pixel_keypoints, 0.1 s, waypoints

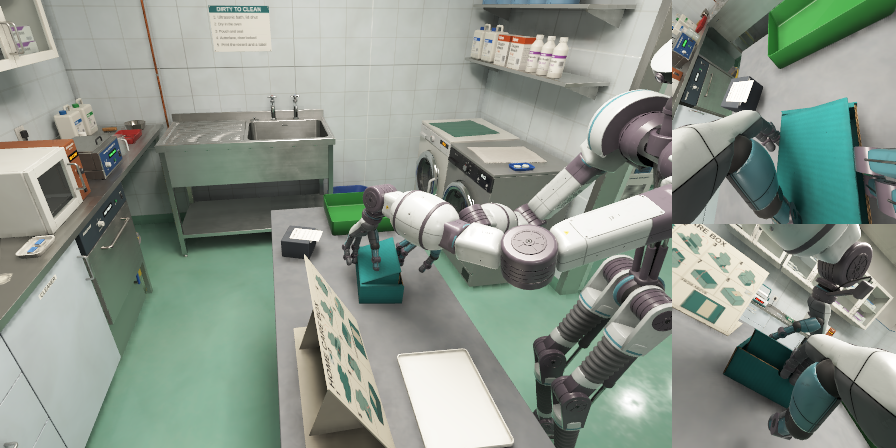R 261 137 1314, -39 81 45, -92 -34 -19, 61, tips 21 17 153, 30 99 155, 7 97 155. L 96 129 1293, 6 99 14, 60 8 -80, 106, tips 15 6 152, 29 -120 154, 6 -121 154. Base. Camera 843, 1 -87 -50

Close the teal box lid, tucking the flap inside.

R597513495592561497568547495t500500501i500499500m499517501 L529509495541567511518554500t519496502i503502501m500500500 B500500500
